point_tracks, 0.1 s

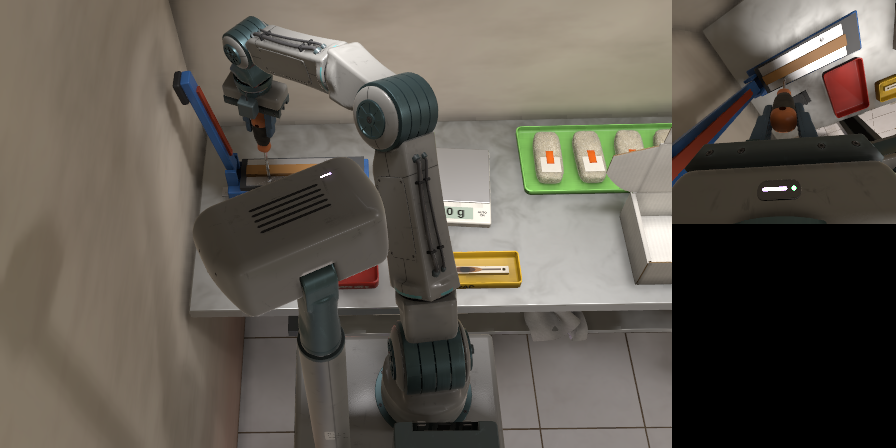R -144 -186 1562, 1 53 85, 93 30 -20, 31. Base. Camera 2315, -3 -54 -84
0: (253.5, 83.5, 1.460)
1: (247.5, 122.4, 1.567)
2: (271.8, 129.6, 1.557)
base: (0.000, 0.000, 0.000)

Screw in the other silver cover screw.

0: (254.0, 87.3, 1.469)
1: (250.4, 126.1, 1.575)
2: (269.9, 132.6, 1.566)
